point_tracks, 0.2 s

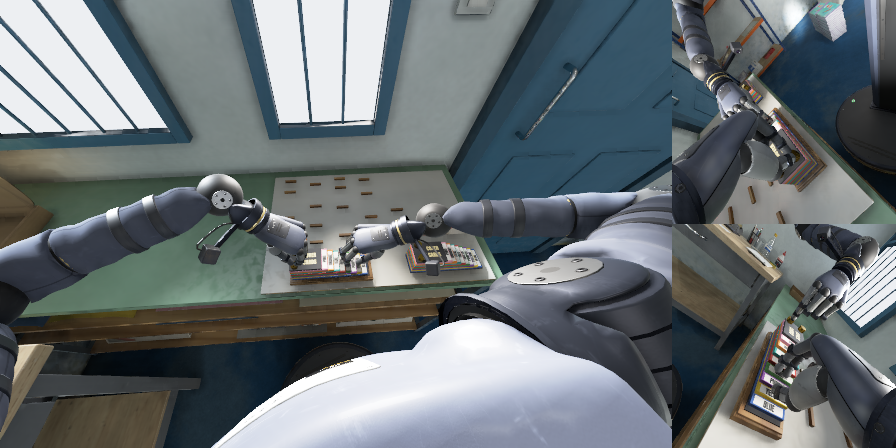R 46 97 586, -34 55 76, -94 -15 -31, 15, tips 15 32 124, 24 62 125, 6 62 125, -10 40 66, -21 39 59. L -101 88 533, 0 57 82, -98 -14 11, 0, tips 17 -40 124, 16 -54 125, 6 -45 65, -10 -42 58, -22 -41 52. Base. Head -23 55. Camera 598, 0 -58 -82
0: (374.5, 236.8, 0.495)
1: (358.7, 260.7, 0.592)
2: (346.5, 259.4, 0.581)
3: (0.015, 0.032, 0.124)
4: (0.024, 0.062, 0.125)
5: (0.006, 0.062, 0.125)
6: (-0.010, 0.040, 0.066)
7: (-0.021, 0.039, 0.059)
10: (282.6, 233.2, 0.434)
11: (288.4, 259.5, 0.534)
12: (296.5, 260.9, 0.532)
13: (0.017, -0.040, 0.124)
14: (0.016, -0.054, 0.125)
15: (0.006, -0.045, 0.065)
16: (-0.010, -0.042, 0.058)
17: (-0.022, -0.041, 0.052)
base: (0.000, 0.000, 0.000)
head: (-0.399, 0.958)

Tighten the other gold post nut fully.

0: (373.8, 237.5, 0.499)
1: (359.1, 261.3, 0.596)
2: (346.1, 260.0, 0.585)
3: (0.015, 0.031, 0.125)
5: (0.007, 0.066, 0.128)
10: (282.6, 233.1, 0.435)
11: (284.1, 258.8, 0.535)
12: (301.0, 261.6, 0.531)
13: (0.014, -0.019, 0.125)
14: (0.014, -0.073, 0.126)
15: (0.006, -0.043, 0.073)
16: (-0.010, -0.041, 0.062)
17: (-0.021, -0.039, 0.059)
